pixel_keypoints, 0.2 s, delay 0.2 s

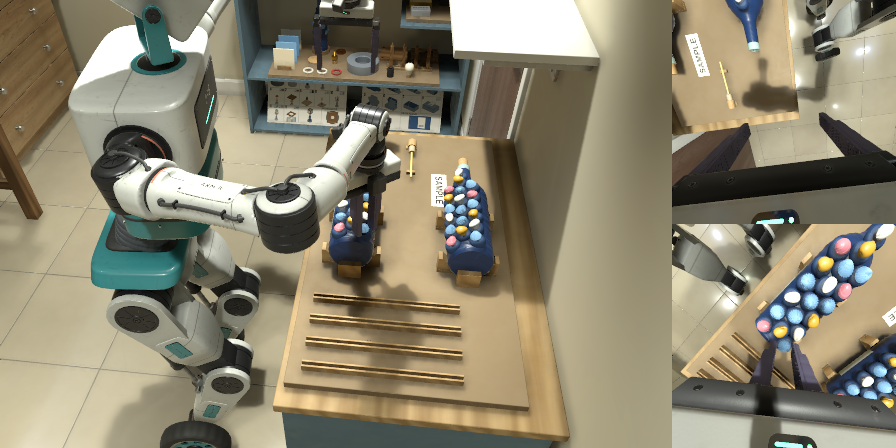R 61 4 1206, 0 72 69, 86 -36 37, 27. L 27 -414 1489, 0 72 69, -99 -7 8, 128. Base. Camera 988, 0 -72 -69

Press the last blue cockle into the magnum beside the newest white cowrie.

R528429492518501493535491491 B500500500
